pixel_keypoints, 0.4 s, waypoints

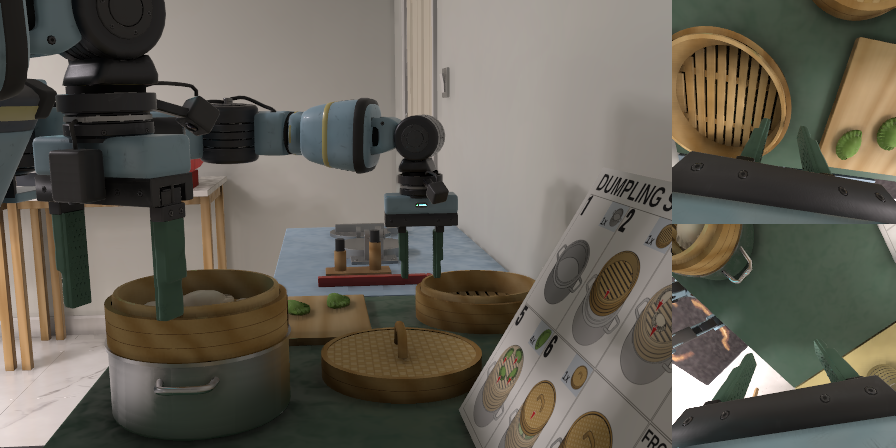R -162 55 571, 2 99 16, 89 5 -45, 81. L 134 72 1192, 3 99 16, -100 2 4, 39. Base. Camera 335, -2 -99 -15

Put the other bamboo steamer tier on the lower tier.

R275369501238597500339616500 L583490505568602504599601505
